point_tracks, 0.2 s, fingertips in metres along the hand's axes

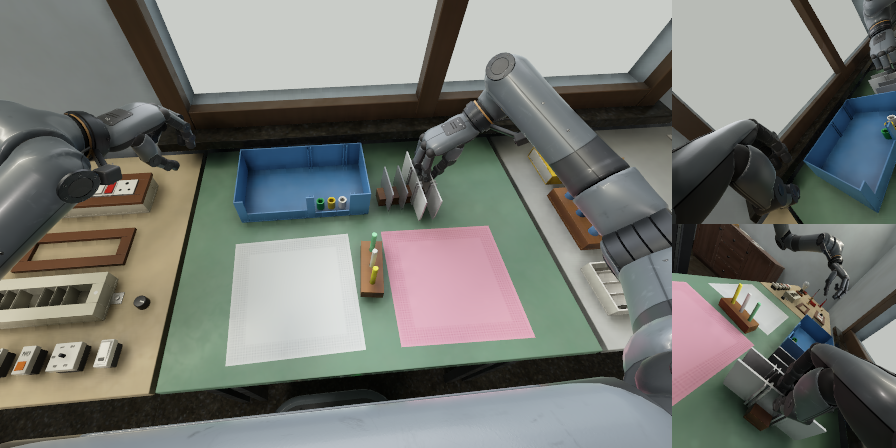R 213 -114 693, -8 57 82, -98 11 -17, 0, tips 17 38 124, 24 54 125, 6 54 124, -13 40 66. L -284 -130 550, 13 28 95, -36 91 -22, 30, tips 17 -23 124, 26 -70 125, 6 -70 124, -13 -41 67. Base. Camera 1363, 0 -56 -83
0: (449.0, 129.6, 0.595)
1: (432.7, 172.7, 0.694)
2: (424.6, 173.4, 0.691)
3 thumb: (0.017, 0.038, 0.124)
4 index: (0.024, 0.054, 0.125)
5 middle: (0.006, 0.054, 0.124)
6 ring: (-0.013, 0.040, 0.066)
10: (125.1, 108.7, 0.436)
11: (170.9, 163.0, 0.544)
12: (184.0, 139.3, 0.555)
13 thumb: (0.017, -0.023, 0.124)
14 index: (0.026, -0.070, 0.125)
15 middle: (0.006, -0.070, 0.124)
16 ring: (-0.013, -0.041, 0.067)
base: (0.000, 0.000, 0.000)

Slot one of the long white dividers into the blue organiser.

0: (451.4, 123.2, 0.583)
1: (434.5, 168.0, 0.682)
2: (426.2, 168.7, 0.679)
3 thumb: (0.019, 0.057, 0.116)
4 index: (0.023, 0.044, 0.121)
5 middle: (0.006, 0.047, 0.121)
6 ring: (-0.013, 0.040, 0.064)
10: (125.2, 108.7, 0.436)
11: (170.9, 163.0, 0.544)
12: (184.1, 139.2, 0.555)
13 thumb: (0.017, -0.024, 0.124)
